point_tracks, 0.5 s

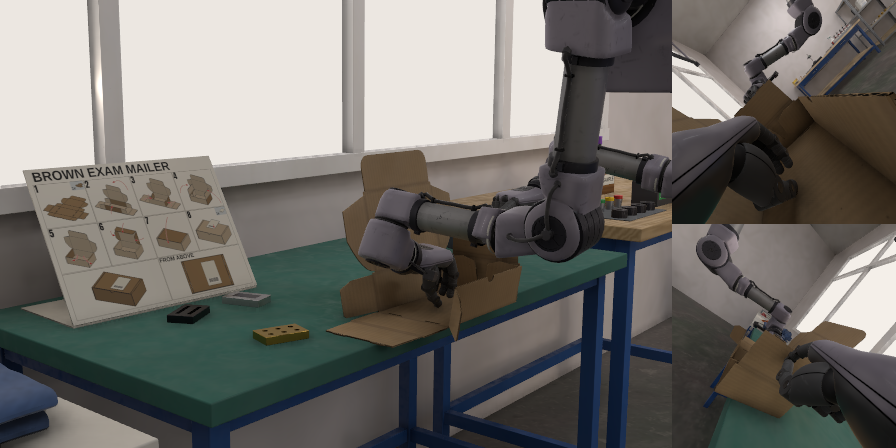R 343 35 1773, -38 92 -13, -72 -38 -58, 0, tips 33 78 94, 27 111 120, 5 40 64, -11 38 58, -27 36 55. L 198 134 1639, 21 79 57, -62 56 -55, 15, tips 15 -32 124, 22 -62 125, 5 -63 125, -12 -63 122, -32 -64 109. Base. Camera 1221, 0 -99 -16
0: (525.7, 186.4, 1.788)
1: (507.8, 242.3, 1.778)
2: (501.8, 238.7, 1.767)
3: (0.033, 0.078, 0.094)
4: (0.027, 0.111, 0.120)
5: (0.005, 0.040, 0.064)
6: (-0.011, 0.038, 0.058)
7: (-0.027, 0.036, 0.055)
10: (431.4, 245.0, 1.570)
11: (435.7, 300.7, 1.630)
12: (446.0, 289.3, 1.649)
13: (0.015, -0.032, 0.124)
14: (0.022, -0.062, 0.125)
15: (0.005, -0.063, 0.125)
16: (-0.012, -0.063, 0.122)
17: (-0.032, -0.064, 0.109)
base: (0.000, 0.000, 0.000)

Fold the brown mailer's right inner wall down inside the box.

0: (532.2, 190.4, 1.788)
1: (512.3, 245.5, 1.778)
2: (506.2, 241.5, 1.767)
3: (0.032, 0.079, 0.095)
4: (0.027, 0.111, 0.121)
5: (0.005, 0.040, 0.063)
7: (-0.027, 0.036, 0.054)
10: (432.2, 248.6, 1.570)
11: (434.1, 307.0, 1.624)
12: (449.5, 290.1, 1.653)
13: (0.015, -0.016, 0.127)
16: (-0.013, -0.063, 0.122)
